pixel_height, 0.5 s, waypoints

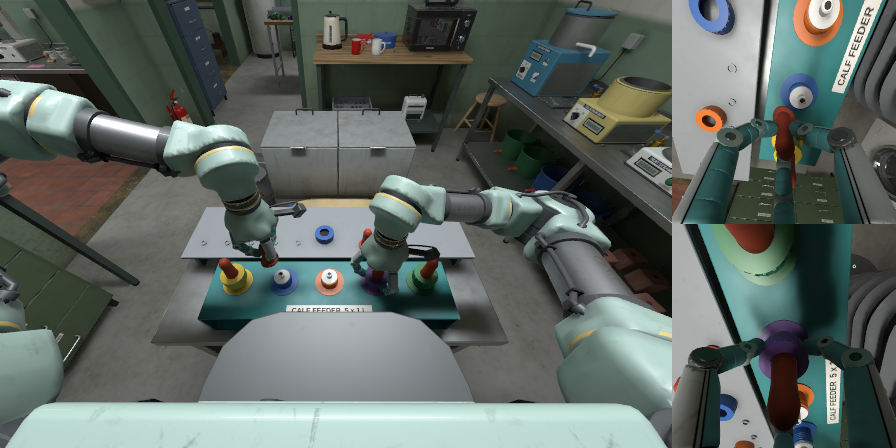R 99 487 249, 0 100 0, -64 0 -76, 48, tips 0 -33 146, 27 16 146, -28 16 146. L -158 422 273, 0 100 0, 65 0 -76, 15, tips 0 16 146, 13 -8 146, -13 -8 146. Base. Head 0 50. Camera 619, 0 77 64, 100 0 0

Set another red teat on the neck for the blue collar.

R376274130500615500485t500515495i481489492m518487492 L275260194500502499485t500489495i487509493m513508493 B500500500
